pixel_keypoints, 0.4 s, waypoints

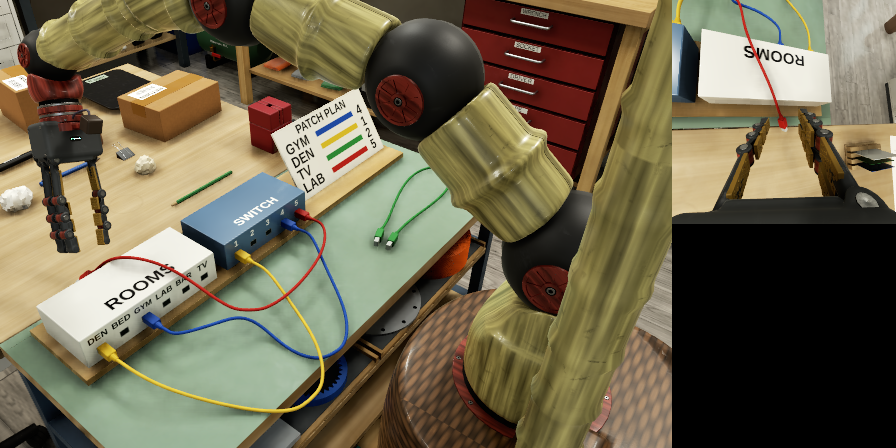R -396 19 919, 13 98 14, -57 19 -80, 47. Base. Camera 670, 0 -80 -60

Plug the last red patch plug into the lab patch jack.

R249411543271521504237522522 B500500500
